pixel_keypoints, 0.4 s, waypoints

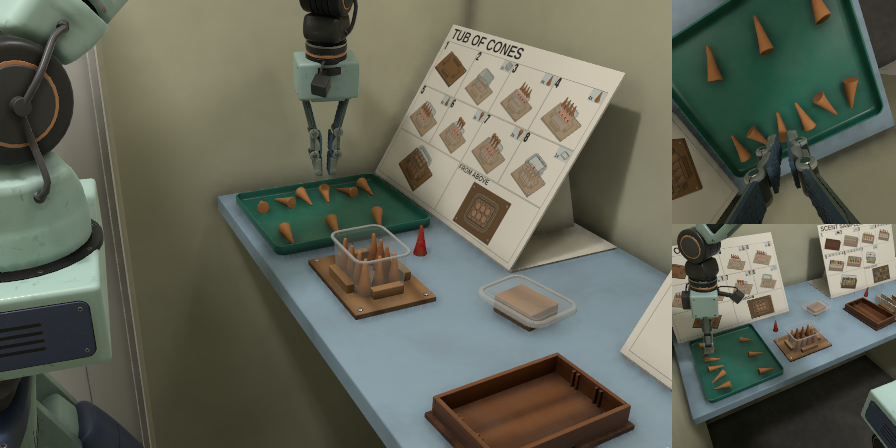R -19 -104 1191, -2 84 54, -98 8 -17, 10. Camera 476, 0 -91 -42

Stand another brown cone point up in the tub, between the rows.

R492330500501429501479431499
